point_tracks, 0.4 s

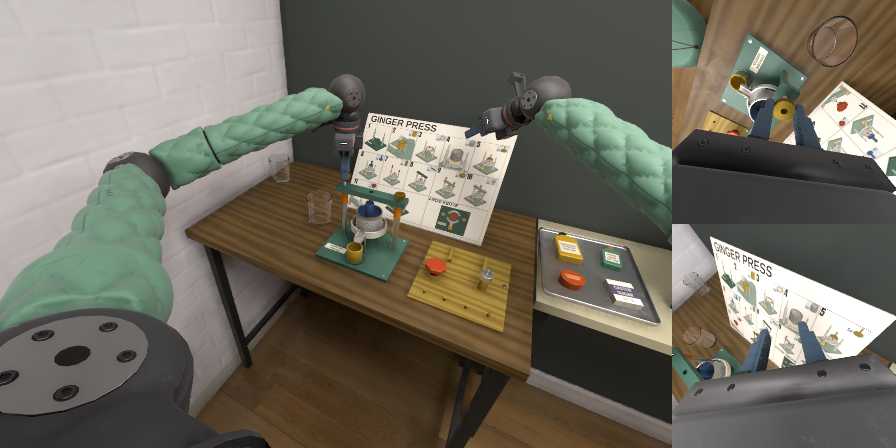R 386 -250 844, -23 5 97, 95 -19 24, 39. L 27 -145 867, 0 81 58, 13 -58 80, 27. Base. Head 41 35. Camera 610, 0 -81 -58
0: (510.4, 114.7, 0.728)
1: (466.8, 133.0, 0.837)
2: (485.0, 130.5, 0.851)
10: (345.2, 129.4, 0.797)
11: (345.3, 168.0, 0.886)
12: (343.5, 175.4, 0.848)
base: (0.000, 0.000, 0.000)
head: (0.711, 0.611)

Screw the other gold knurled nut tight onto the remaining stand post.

0: (510.6, 114.7, 0.728)
1: (466.9, 132.9, 0.837)
2: (485.1, 130.4, 0.851)
10: (345.0, 129.1, 0.795)
11: (344.9, 168.2, 0.881)
12: (343.7, 174.7, 0.848)
